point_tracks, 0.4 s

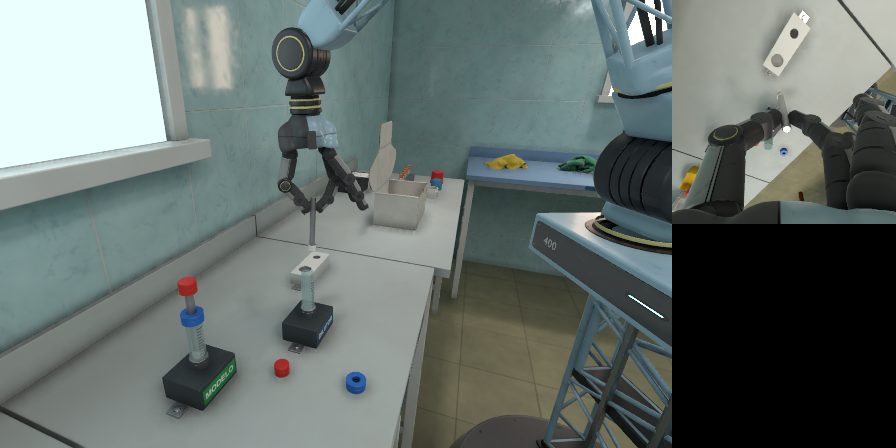R -50 -44 732, 4 93 38, 98 -11 18, 6, tips 0 -15 176, 30 98 175, 0 15 178, -30 100 175. Camera 440, 1 -93 -36
0: (307.1, 143.1, 0.687)
1: (304.8, 202.3, 0.730)
2: (317.3, 201.0, 0.735)
3: (0.000, -0.015, 0.176)
4: (0.030, 0.098, 0.175)
5: (0.000, 0.015, 0.178)
6: (-0.030, 0.100, 0.175)

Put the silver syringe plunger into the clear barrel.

0: (301.8, 131.1, 0.586)
1: (301.4, 200.5, 0.629)
2: (312.5, 199.3, 0.633)
3: (0.000, -0.006, 0.172)
4: (0.030, 0.098, 0.176)
5: (0.000, 0.001, 0.173)
